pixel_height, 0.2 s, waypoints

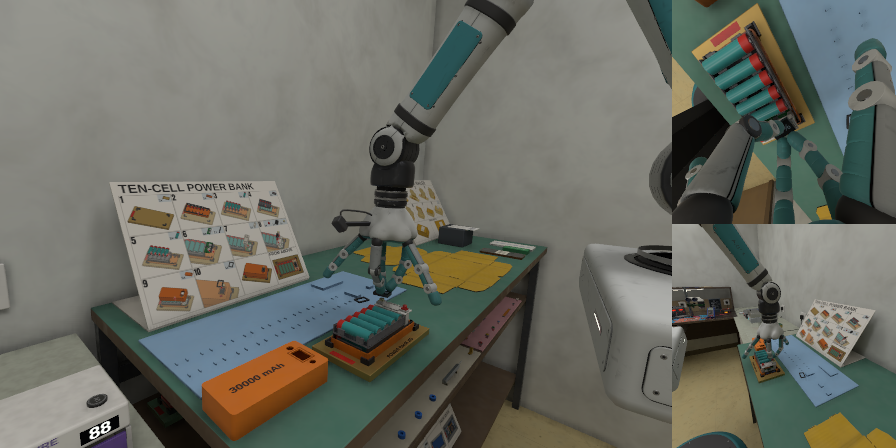R 98 212 597, -2 100 -1, 53 1 85, 9, tips 0 -14 146, 106 -34 135, 7 9 147, -7 9 147, -106 -34 135. Base. Camera 305, 1 16 99, 100 -3 0

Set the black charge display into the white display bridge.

R393287087500514499497t500500500i500499500m499499500r502498499l500500500 B500500500
